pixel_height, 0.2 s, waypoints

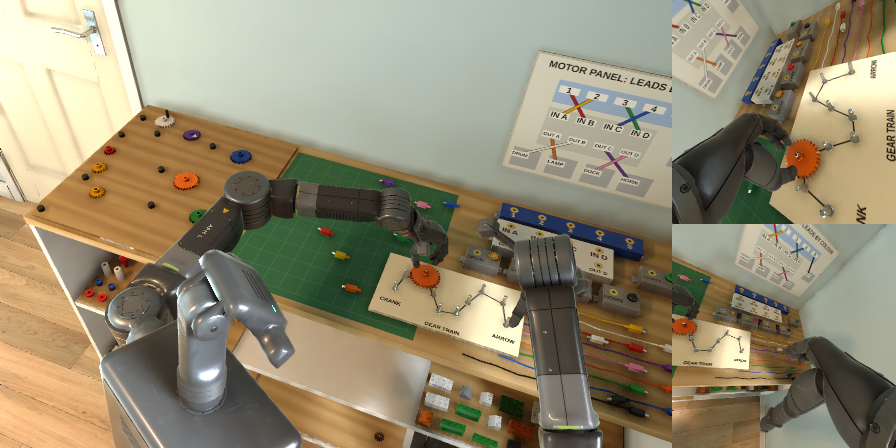R 364 734 540, 0 100 0, 75 0 67, 96, tips 15 -12 123, 21 106 124, 4 106 125, -13 107 122, -28 104 102. L 253 984 836, 0 100 0, -92 0 -39, 31, tips 15 -24 125, 24 -69 125, 6 -70 126, -10 -43 59, -22 -41 54. Base. Camera 1058, 3 72 69, 100 -4 0

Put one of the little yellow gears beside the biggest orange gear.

R534301324500500500500 L407247098501492499505t500502500i500497500m500497500r500503504l501502504
